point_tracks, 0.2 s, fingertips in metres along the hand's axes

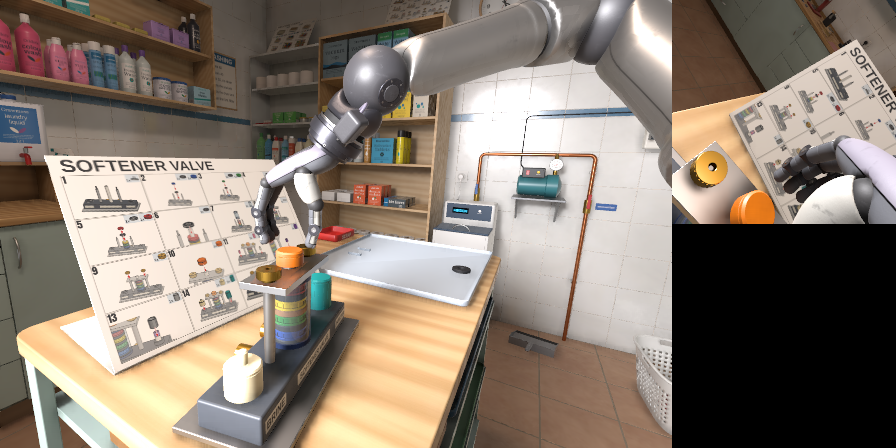R -58 15 401, -3 98 19, -95 -9 30, 46, tips 13 10 104, 18 69 106, 3 69 105, -10 70 102. Base. Camera 271, 3 -98 -19
0: (287.2, 134.0, 0.378)
1: (312.4, 238.1, 0.391)
2: (263.4, 232.8, 0.411)
3 thumb: (0.013, 0.010, 0.104)
4 index: (0.018, 0.069, 0.106)
5 middle: (0.003, 0.069, 0.105)
6 ring: (-0.010, 0.070, 0.102)
base: (0.000, 0.000, 0.000)

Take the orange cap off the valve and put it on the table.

0: (288.3, 151.4, 0.382)
1: (313.2, 253.9, 0.395)
2: (264.4, 247.9, 0.415)
